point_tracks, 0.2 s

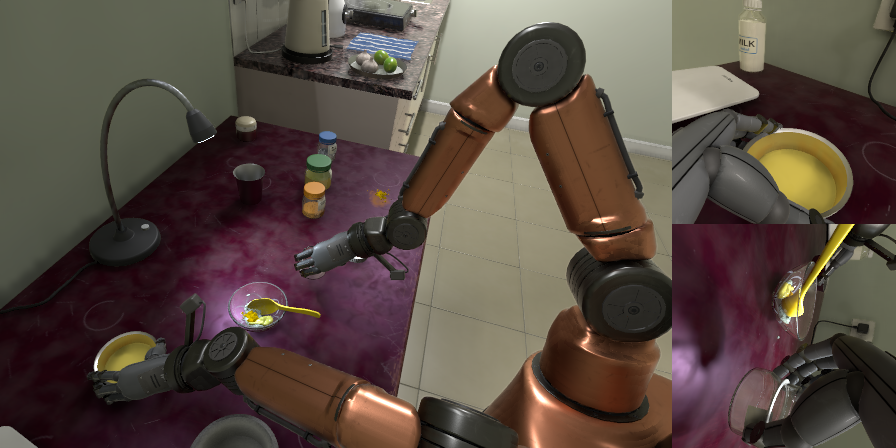R -43 81 797, -43 21 88, -83 30 -47, 44, tips 12 6 105, 18 63 105, 3 63 105, -11 61 102. L -326 215 639, -58 0 81, 75 -39 54, 81, tips 13 10 103, 19 -94 102, 3 -85 105, -10 -83 102. Camera 634, 8 -76 -65
0: (339.7, 255.7, 0.692)
1: (326.9, 258.4, 0.812)
2: (299.1, 269.6, 0.782)
3: (0.012, 0.006, 0.105)
4: (0.018, 0.063, 0.105)
5: (0.003, 0.063, 0.105)
6: (-0.011, 0.061, 0.102)
10: (144.5, 382.9, 0.541)
11: (160.7, 341.5, 0.666)
12: (95.6, 377.5, 0.611)
13: (0.013, 0.010, 0.103)
14: (0.019, -0.094, 0.102)
15: (0.003, -0.085, 0.105)
16: (-0.010, -0.083, 0.102)

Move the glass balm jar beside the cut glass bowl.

0: (339.6, 255.8, 0.692)
1: (323.7, 259.8, 0.809)
2: (302.2, 268.4, 0.786)
3: (0.012, 0.025, 0.103)
4: (0.017, 0.054, 0.103)
5: (0.003, 0.057, 0.104)
6: (-0.010, 0.058, 0.101)
10: (145.2, 383.3, 0.542)
11: (158.4, 343.5, 0.664)
12: (100.0, 376.0, 0.615)
13: (0.013, -0.003, 0.105)
14: (0.017, -0.078, 0.107)
15: (0.003, -0.080, 0.105)
